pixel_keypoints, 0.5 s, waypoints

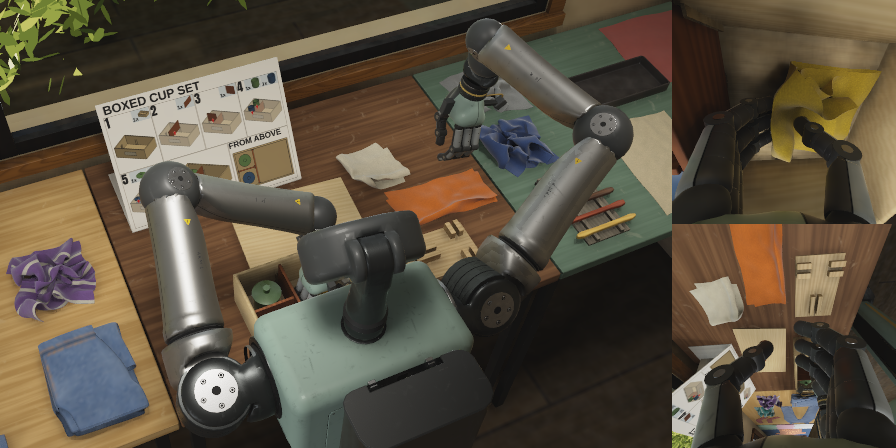R 233 -165 1806, -25 67 70, 43 73 -54, 24, tips 0 -22 145, 23 20 146, 0 20 146, -23 20 147. L -23 161 1812, 4 58 81, 90 -37 22, 22, tips 0 20 145, 23 -19 147, 0 -19 147, -23 -19 147. Base. Camera 1554, 5 -62 -78

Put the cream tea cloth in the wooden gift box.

R624320498598373499610397497t500499500i500500500m500501500r500500500 L483487426491539429475547428t500500500i500500500m500500500r500500500 B500500500
